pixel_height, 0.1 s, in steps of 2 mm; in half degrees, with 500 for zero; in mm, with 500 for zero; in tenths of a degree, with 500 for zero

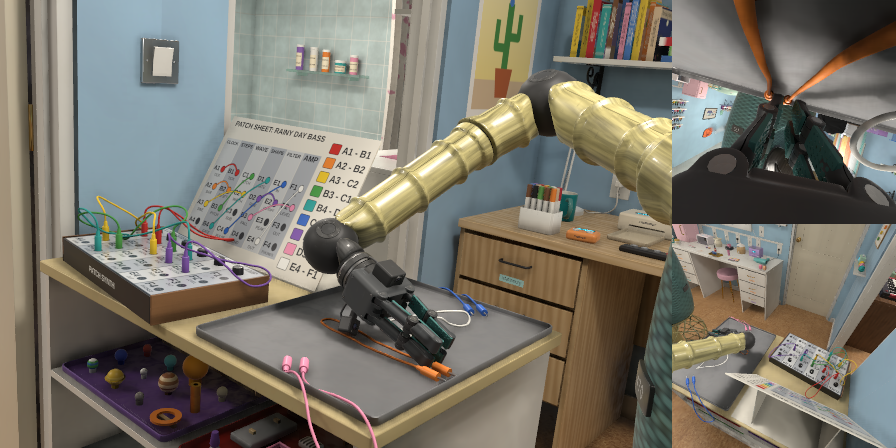R 158 361 860, 63 37 -68, 74 -1 67, 14. Base. Camera 1217, 2 23 97, 100 -8 0

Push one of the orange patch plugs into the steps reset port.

R430346427500500500500 B500500500
